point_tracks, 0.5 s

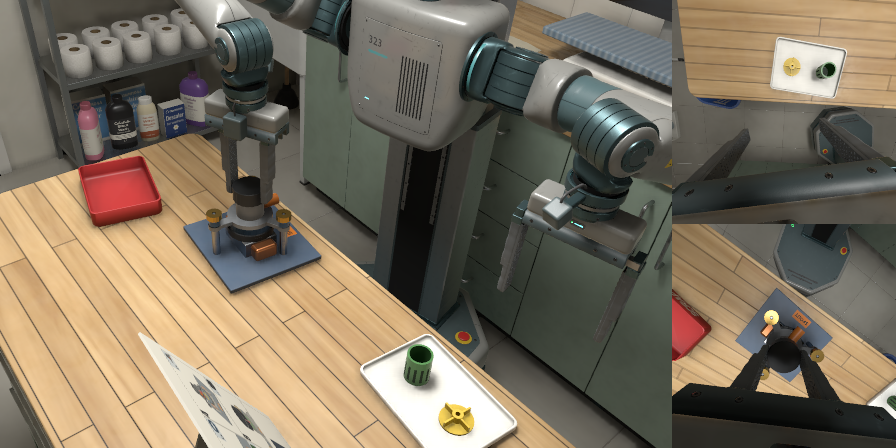R -149 -60 1119, -5 78 62, 91 30 -30, 56. L 291 108 876, -6 78 62, -78 -43 47, 128. Camera 777, 5 -79 -62
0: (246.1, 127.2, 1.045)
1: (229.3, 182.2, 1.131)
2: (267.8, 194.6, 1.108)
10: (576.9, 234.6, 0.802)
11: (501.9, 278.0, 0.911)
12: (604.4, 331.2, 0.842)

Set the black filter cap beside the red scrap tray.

0: (246.5, 126.7, 1.044)
1: (229.3, 187.3, 1.117)
2: (268.1, 188.5, 1.120)
10: (577.0, 234.5, 0.802)
11: (502.0, 277.9, 0.911)
12: (604.6, 331.1, 0.842)
